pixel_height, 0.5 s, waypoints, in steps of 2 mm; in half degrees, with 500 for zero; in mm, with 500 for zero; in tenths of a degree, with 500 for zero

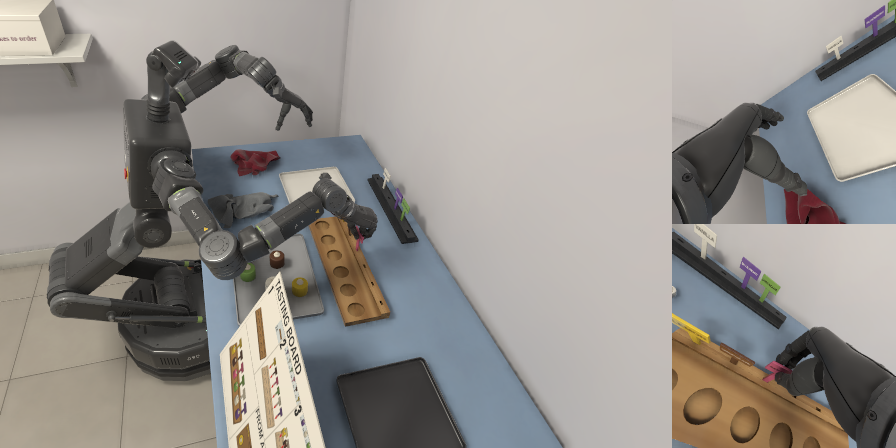R 133 861 948, 4 100 8, 95 -6 30, 0, tips 13 38 124, 24 51 125, 5 52 126, -10 43 56, -22 42 51. L -95 748 1380, 0 100 0, -92 0 -40, 96, tips 15 12 123, 21 -106 124, 4 -106 125, -13 -107 122, -28 -104 102. Base. Camera 1770, 5 66 75, 100 -7 0

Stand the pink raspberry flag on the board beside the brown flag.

R359235452t503517494i497491496m500491496r500499500l501500500 B500500500
